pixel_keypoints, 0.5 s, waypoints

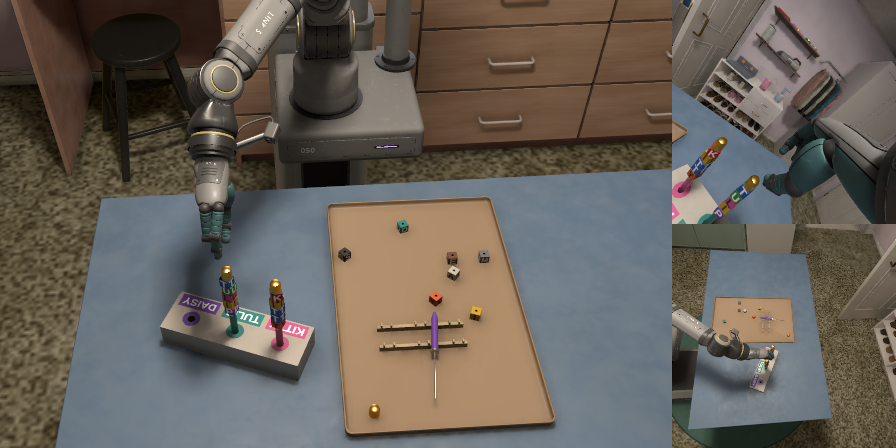R -155 27 1068, 5 90 43, -11 44 -89, 19, tips 12 17 104, 13 62 105, 5 36 62. Base. Camera 1852, 0 -70 -71

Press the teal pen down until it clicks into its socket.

R375405500388519498382537502t539530488i502539491m499527536
